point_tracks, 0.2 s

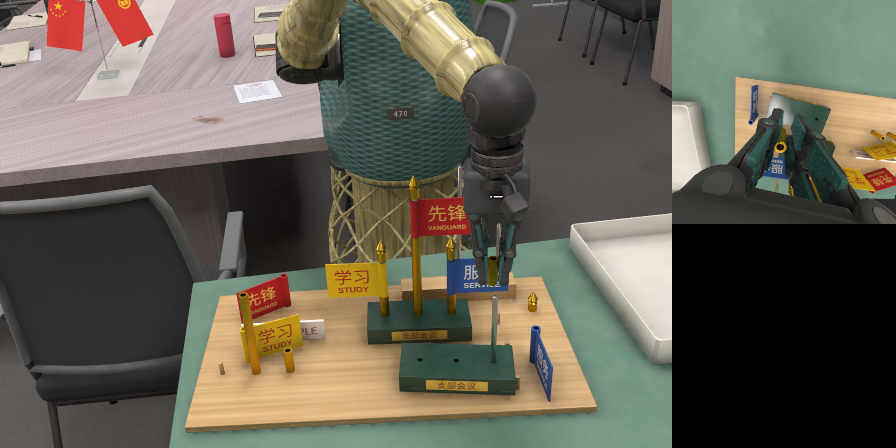R 212 54 972, 8 87 49, -98 -2 19, 14. Base. Camera 765, -8 -87 -48
0: (495.1, 183.6, 0.914)
1: (505.2, 263.6, 0.969)
2: (479.5, 262.9, 0.975)
base: (0.000, 0.000, 0.000)

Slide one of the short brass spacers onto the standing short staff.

0: (500.1, 190.2, 0.920)
1: (505.0, 269.2, 0.977)
2: (490.0, 268.8, 0.981)
